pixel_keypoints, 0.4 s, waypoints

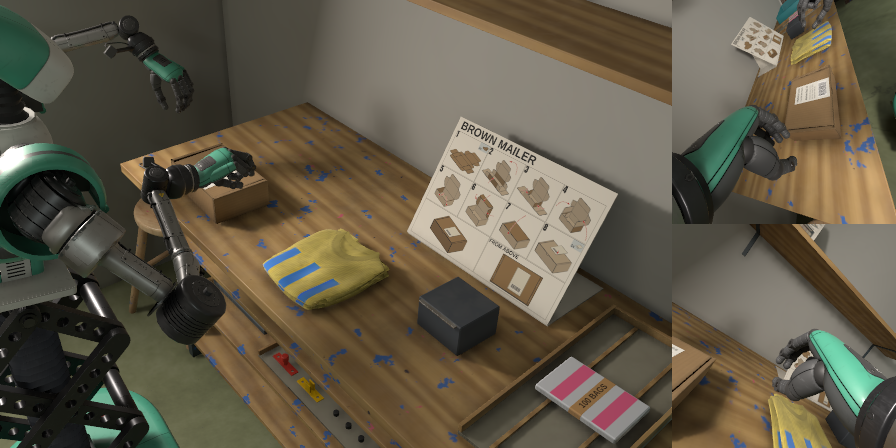R -208 -105 1676, 56 34 76, 58 -81 -6, 21, tips 15 29 125, 23 65 126, 6 65 126, -10 40 66, -21 39 59. L -428 -307 1961, 7 84 54, -89 -18 41, 31, tips 15 -24 124, 21 -69 125, 4 -70 126, -12 -70 121, -28 -72 109. Base. Camera 1060, 0 -82 -58

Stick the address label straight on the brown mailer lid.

done
